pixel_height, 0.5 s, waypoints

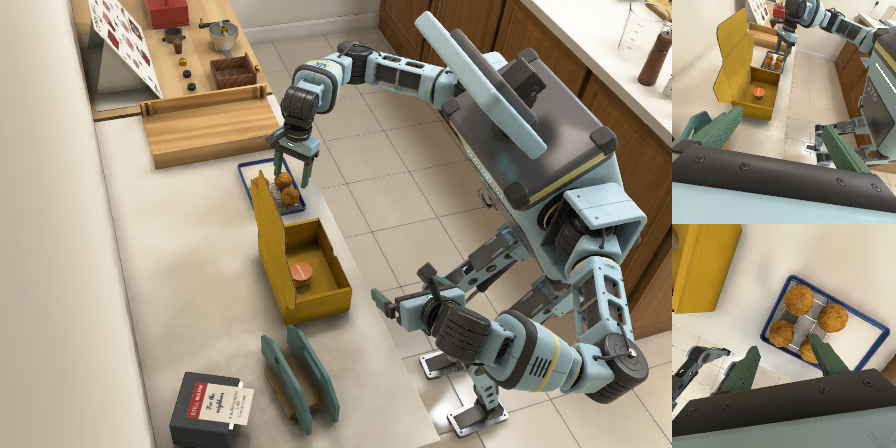R -37 1193 1303, -8 98 -15, -87 0 50, 70. L 193 997 802, -30 50 81, 94 1 34, 110. Base. Camera 1283, 5 72 69, 100 -6 0

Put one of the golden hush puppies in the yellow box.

R289195032500500500499 L406287286 B500500500
